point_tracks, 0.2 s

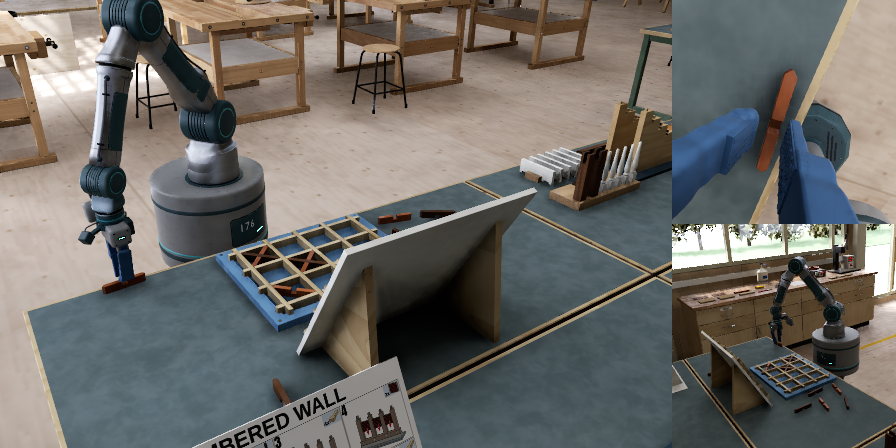R -530 118 1470, -1 87 49, -60 -39 69, 24. Base. Camera 825, 0 -88 -47
0: (112.3, 228.5, 1.412)
1: (124.1, 274.6, 1.455)
2: (117.8, 266.7, 1.486)
base: (0.000, 0.000, 0.000)

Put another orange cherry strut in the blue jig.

0: (114.1, 236.1, 1.421)
1: (125.6, 281.8, 1.464)
2: (119.4, 273.7, 1.494)
